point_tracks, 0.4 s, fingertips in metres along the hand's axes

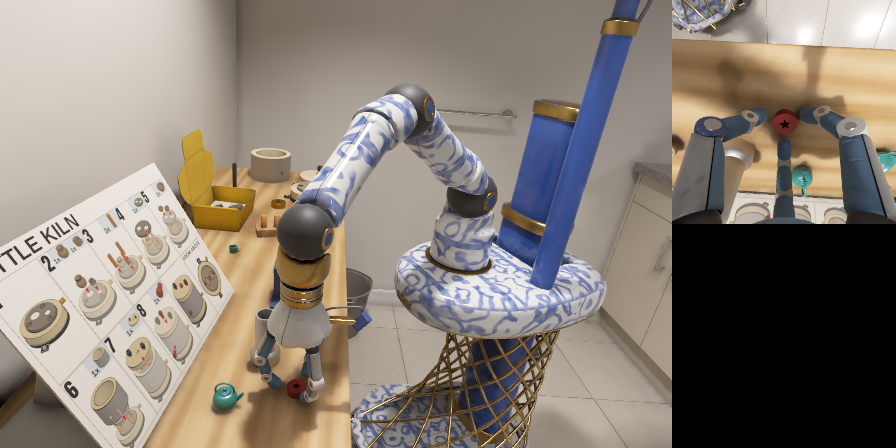R -60 240 681, -8 91 40, -47 32 -83, 44, tips 0 -30 147, 26 15 147, -26 15 147. Base. Camera 1368, 8 -91 -40
0: (299.4, 314.3, 0.633)
1: (306.4, 367.3, 0.707)
2: (283.9, 392.6, 0.654)
3 thumb: (0.000, -0.030, 0.147)
4 index: (0.026, 0.015, 0.147)
5 middle: (-0.026, 0.015, 0.147)
base: (0.000, 0.000, 0.000)

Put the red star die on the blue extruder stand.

0: (300.5, 317.0, 0.634)
1: (305.9, 371.4, 0.704)
2: (286.8, 393.1, 0.659)
3 thumb: (0.000, -0.027, 0.146)
4 index: (0.021, 0.012, 0.145)
5 middle: (-0.021, 0.012, 0.145)
